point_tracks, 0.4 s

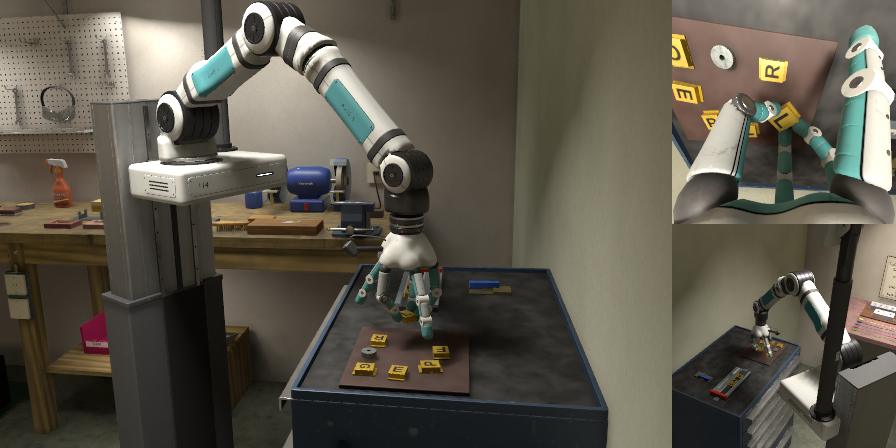R 126 157 1150, 2 97 23, 85 -14 51, 22, tips 0 -19 145, 98 -32 141, 10 16 145, -10 16 145, -94 -31 143. Camera 475, -3 -97 -22
0: (405.8, 246.3, 1.123)
1: (396.3, 313.9, 1.140)
2: (415.1, 309.0, 1.161)
3: (0.000, -0.019, 0.145)
4: (0.098, -0.032, 0.141)
5: (0.010, 0.016, 0.145)
6: (-0.010, 0.016, 0.145)
7: (-0.094, -0.031, 0.143)

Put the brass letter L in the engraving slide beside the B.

0: (406.6, 237.8, 1.180)
1: (399.5, 299.7, 1.210)
2: (414.0, 300.5, 1.204)
3: (0.000, 0.009, 0.124)
4: (0.094, -0.030, 0.144)
5: (-0.002, -0.008, 0.128)
6: (0.001, -0.007, 0.129)
7: (-0.091, -0.030, 0.145)
